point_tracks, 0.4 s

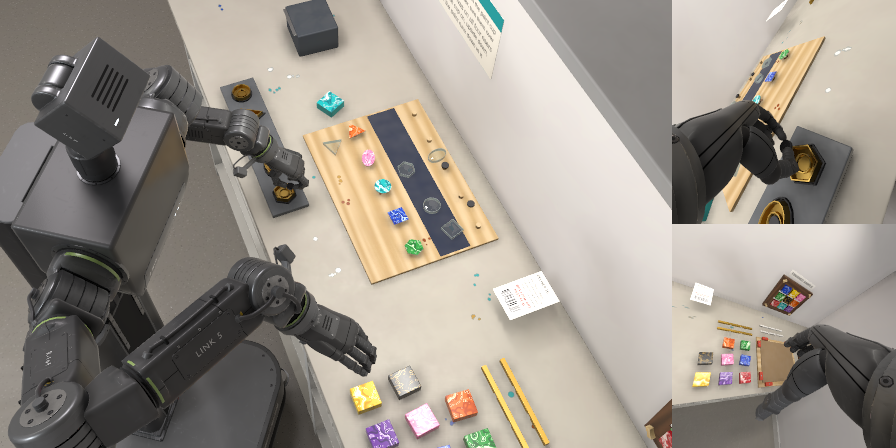R 1 181 1159, 1 52 85, 97 20 -14, 81, tips 13 -10 103, 18 89 104, 3 90 105, -11 90 102, -24 88 86. L -103 -84 1794, 2 52 85, -99 -12 10, 6, tips 15 -25 90, 15 -50 92, 5 -37 56, -8 -35 50, -18 -35 45. Base. Camera 1531, -2 -52 -85
0: (334.8, 310.8, 1.057)
1: (303.1, 338.1, 1.166)
2: (369.2, 353.2, 1.152)
3: (0.013, -0.010, 0.103)
4: (0.018, 0.089, 0.104)
5: (0.003, 0.090, 0.105)
6: (-0.011, 0.090, 0.102)
7: (-0.024, 0.088, 0.086)
10: (286.4, 154.9, 1.692)
11: (284.6, 185.6, 1.796)
12: (295.6, 186.9, 1.793)
13: (0.015, -0.025, 0.090)
14: (0.015, -0.050, 0.092)
15: (0.005, -0.037, 0.056)
16: (-0.008, -0.035, 0.050)
17: (-0.018, -0.035, 0.045)
base: (0.000, 0.000, 0.000)

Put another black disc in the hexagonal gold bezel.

0: (335.1, 310.8, 1.057)
1: (303.4, 338.1, 1.166)
2: (369.5, 353.2, 1.152)
10: (285.0, 155.0, 1.694)
11: (284.4, 185.9, 1.797)
12: (293.0, 186.9, 1.795)
13: (0.015, -0.029, 0.088)
14: (0.016, -0.046, 0.090)
17: (-0.018, -0.034, 0.045)
